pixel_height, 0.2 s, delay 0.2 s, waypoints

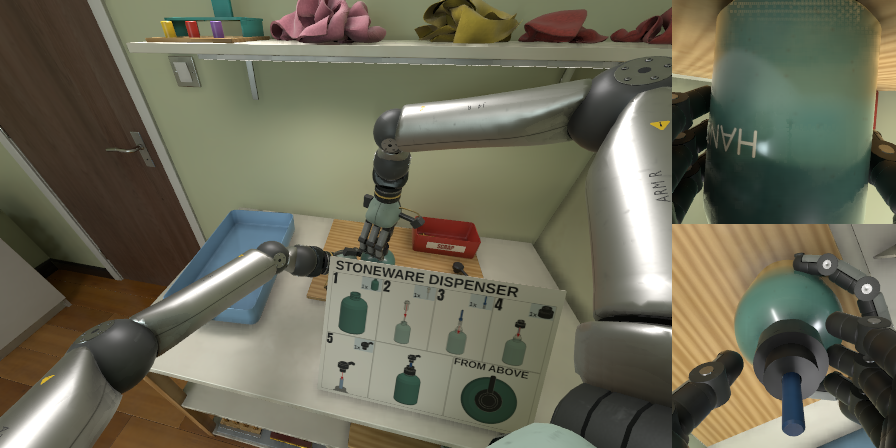R 117 450 488, 1 100 0, -61 0 -79, 54, tips 0 -37 145, 23 35 146, 0 35 147, -23 35 147. L 116 537 481, 86 43 28, -31 1 95, 87, tips 0 56 145, 23 -49 147, 0 -49 147, -23 -48 146. Base. Head -20 38. Camera 624, 0 62 79, 100 0 0

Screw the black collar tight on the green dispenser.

R378243174500406500499t500500500i500500500m500501500r500500499 L376267088500500500486t500465497i500520499m500519499r500520498 B500500500 E501500
